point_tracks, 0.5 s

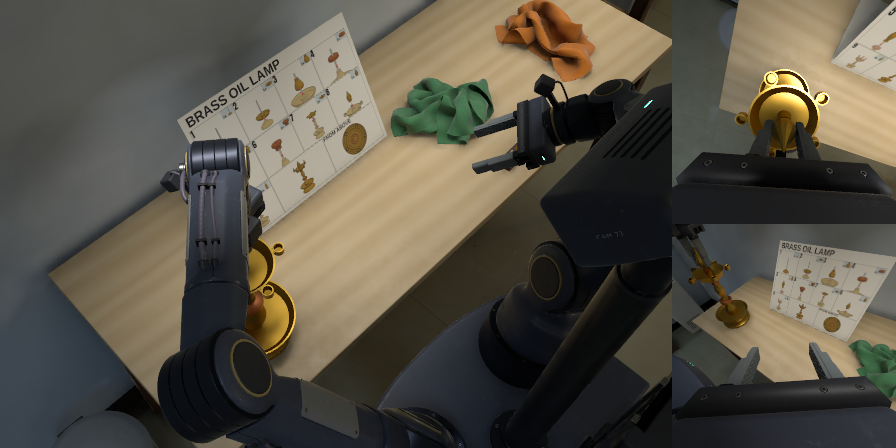R 249 -129 1175, -81 22 54, 14 -83 55, 71. L -153 48 1072, -1 55 83, 49 -72 48, 31. Base. Camera 1199, 0 -55 -84
0: (549.2, 126.9, 1.111)
1: (479.7, 168.5, 1.151)
2: (480.9, 127.8, 1.200)
10: (227.0, 210.2, 0.971)
11: (245.8, 241.7, 1.084)
12: (227.4, 266.2, 1.059)
base: (0.000, 0.000, 0.000)

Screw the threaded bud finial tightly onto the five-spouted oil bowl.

0: (549.1, 126.9, 1.110)
1: (479.7, 168.5, 1.150)
2: (480.9, 127.8, 1.200)
10: (227.1, 210.4, 0.970)
11: (242.7, 251.4, 1.073)
12: (230.9, 256.5, 1.067)
